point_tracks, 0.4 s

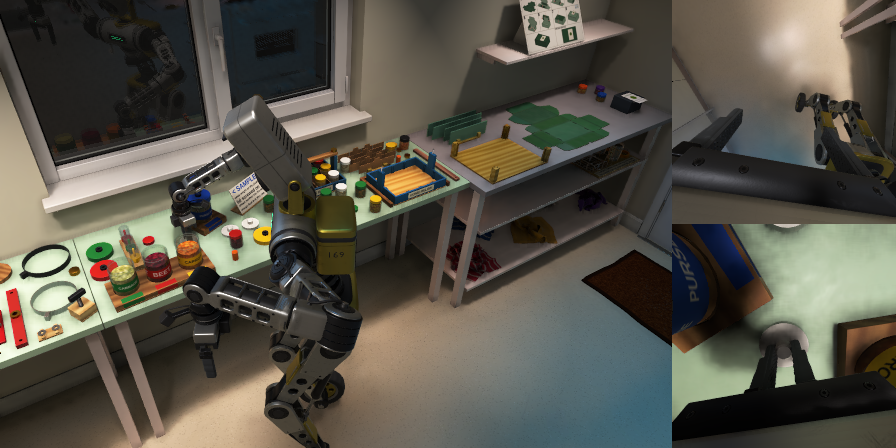R -561 51 1992, -1 79 62, 61 49 -62, 21. L -275 288 1199, -1 79 62, -4 -62 79, 110. Base. Camera 1307, 1 -79 -62
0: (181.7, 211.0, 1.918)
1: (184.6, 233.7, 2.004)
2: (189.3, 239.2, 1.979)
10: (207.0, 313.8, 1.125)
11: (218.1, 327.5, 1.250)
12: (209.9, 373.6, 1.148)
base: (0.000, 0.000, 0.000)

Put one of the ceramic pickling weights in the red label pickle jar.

0: (180.0, 204.6, 1.897)
1: (184.1, 229.1, 1.978)
2: (186.5, 231.8, 1.965)
